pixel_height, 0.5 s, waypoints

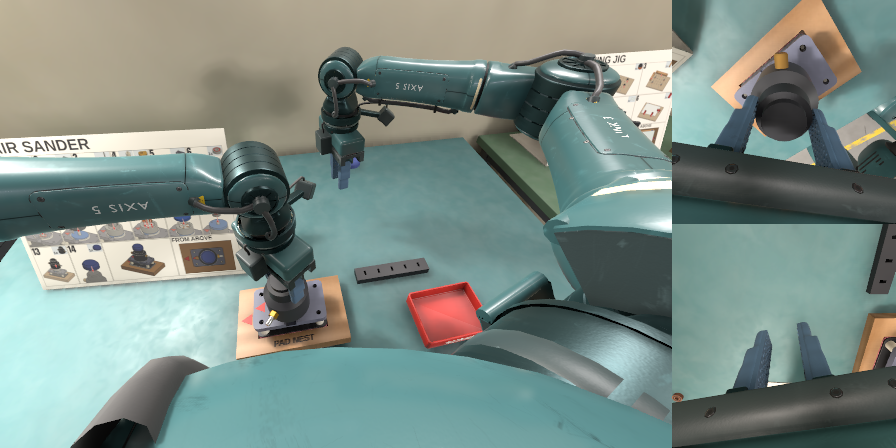R 8 373 468, -1 100 1, 39 1 -92, 28. L -83 387 223, 0 100 1, 75 1 -67, 52. Base. Head -30 48. Camera 526, 0 74 67, 100 0 0

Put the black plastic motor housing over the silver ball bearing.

R339177153 L283281139500500500511 B500500500
